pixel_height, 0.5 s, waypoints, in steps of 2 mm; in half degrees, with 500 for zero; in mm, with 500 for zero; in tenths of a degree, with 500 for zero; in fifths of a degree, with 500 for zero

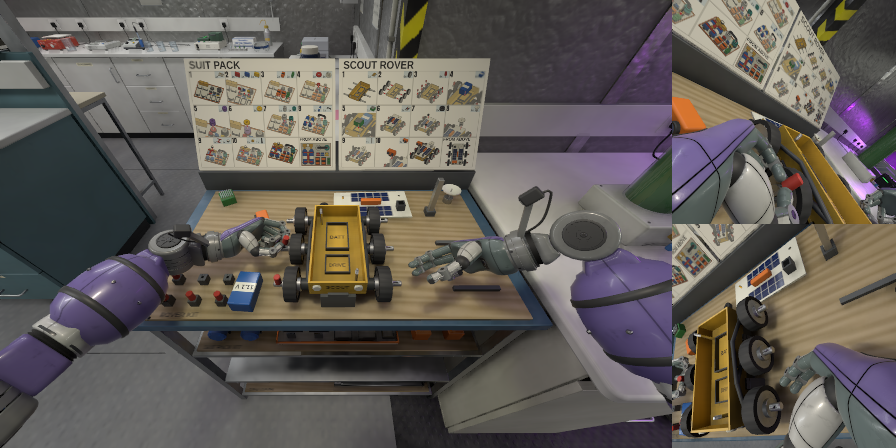R 164 378 256, -90 32 -30, 2 70 71, 76, tips 15 1 124, 24 92 125, 6 92 126, -10 41 66. L -106 408 349, 94 21 -27, -27 -4 -96, 2, tips 18 -34 107, 19 -57 107, 6 -45 65, -10 -42 58. Base. Head 0 45. Camera 1324, 0 70 71, 100 0 0

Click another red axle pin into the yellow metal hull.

R424271473500500500501t500500500i500500500m500500500r500500500 L287245455501500501498t500494497i501506497m500500498r500499498 B500500500
